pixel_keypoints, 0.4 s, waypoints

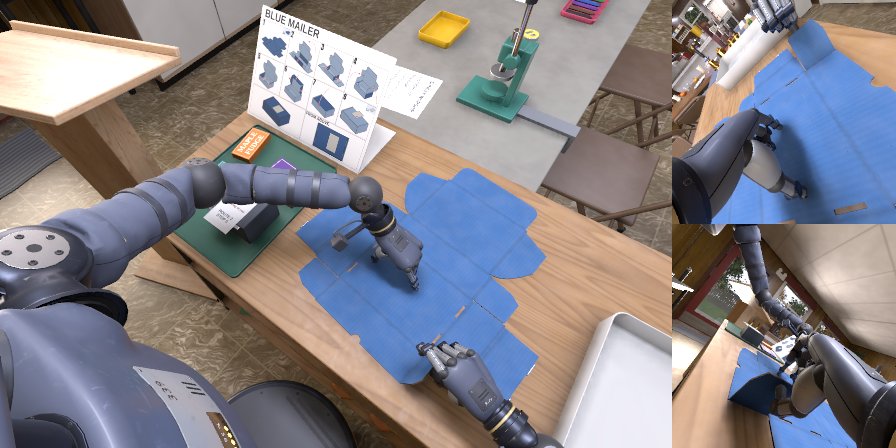R 161 248 684, -46 -14 88, -45 -82 -36, 24, tips 16 20 106, 16 75 107, 6 44 74, -10 40 66, -22 39 60. L 135 111 842, 5 53 85, -77 -52 37, 67, tips 16 11 123, 15 -100 125, 6 -44 74, -10 -40 66, -22 -39 60. Base. Camera 794, -4 -53 -85

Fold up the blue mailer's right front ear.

R605701538573689535561659548t500499500i500500500m500500501r500500499l500500500 L562537512544561507570588515t503497501i501509502m500500500r500500500l501500500 B500500500
